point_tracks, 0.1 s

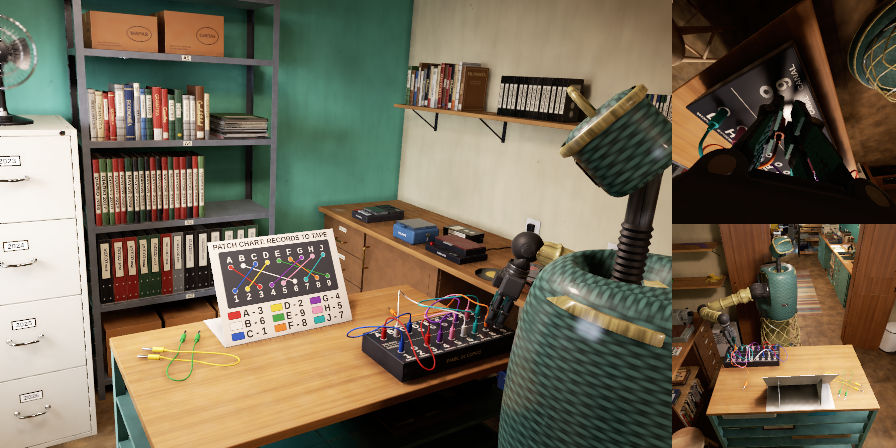R 461 273 1606, -30 91 30, -23 24 -94, 13. Camera 1575, 5 -96 -26
0: (510.9, 281.1, 1.570)
1: (494.3, 315.2, 1.621)
2: (494.8, 319.7, 1.591)

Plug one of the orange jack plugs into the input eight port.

0: (507.1, 282.2, 1.574)
1: (494.5, 318.3, 1.618)
2: (494.8, 321.1, 1.599)
